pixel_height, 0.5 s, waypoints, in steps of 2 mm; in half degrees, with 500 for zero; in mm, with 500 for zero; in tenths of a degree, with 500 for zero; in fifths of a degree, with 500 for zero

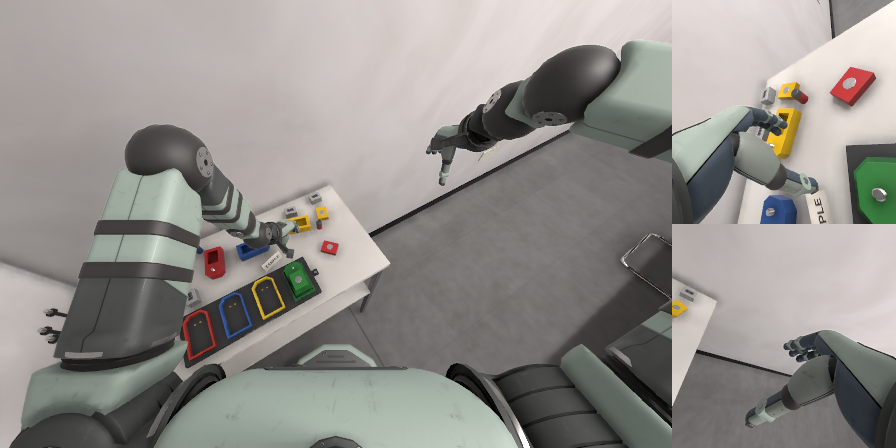R 223 340 386, 0 100 0, 0 0 100, 81, tips 13 -10 103, 18 89 104, 3 90 105, -11 90 102. L -156 662 377, -1 100 -1, -34 -1 -94, 71, tips 12 3 104, 20 -81 105, 5 -81 105, -8 -34 55. Base. Head 0 56. Camera 1555, 0 83 56, 100 0 0

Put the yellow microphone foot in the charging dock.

R436164607500500500500 L293217432500433500501t500500500i500500500m500500500r500500499 B500500500
